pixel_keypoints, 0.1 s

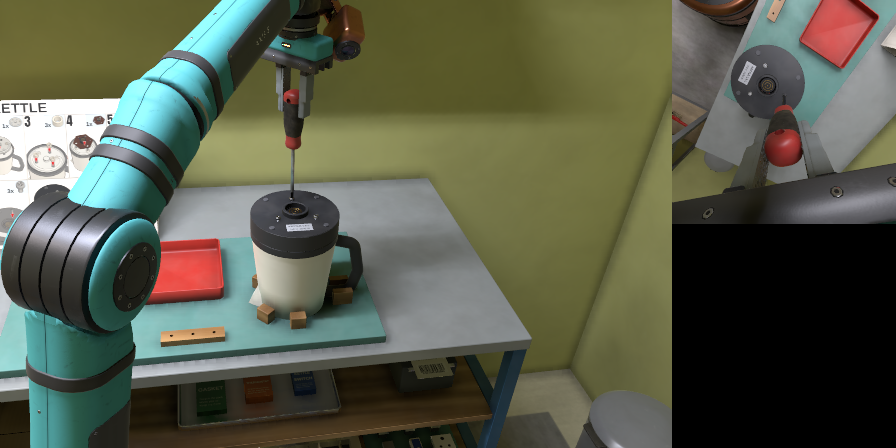R -68 -192 1056, -6 84 54, -82 -35 45, 31. Base. Camera 811, 7 -84 -54

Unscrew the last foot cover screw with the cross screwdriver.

R460216500471326512445323489 B500500500
